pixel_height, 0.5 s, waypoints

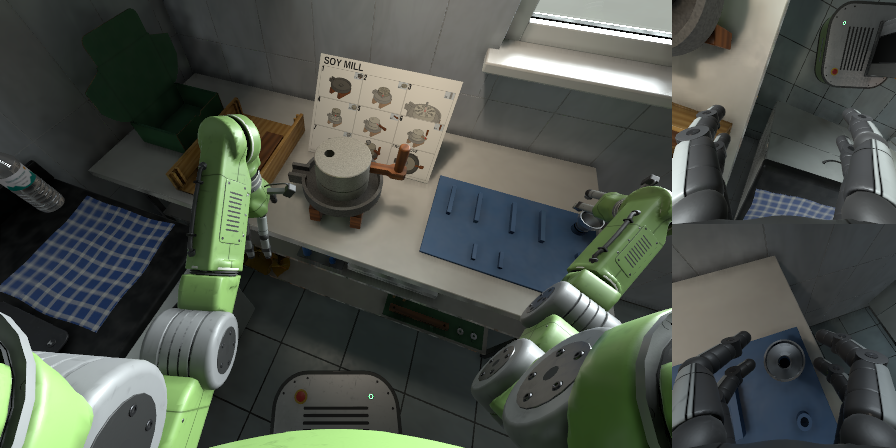R 699 639 441, 43 74 51, 77 0 -64, 72, tips 19 -44 147, 18 44 147, -18 44 147, -18 -44 147. L -170 580 364, 0 100 0, 2 0 -100, 126, tips 18 74 147, 18 -74 147, -18 -74 147, -18 74 147. Base. Camera 741, 0 85 53, 100 0 0

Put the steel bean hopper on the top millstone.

R595213076500501500499t500500500m500501500r500499500 L262224160500500500500 B500500500
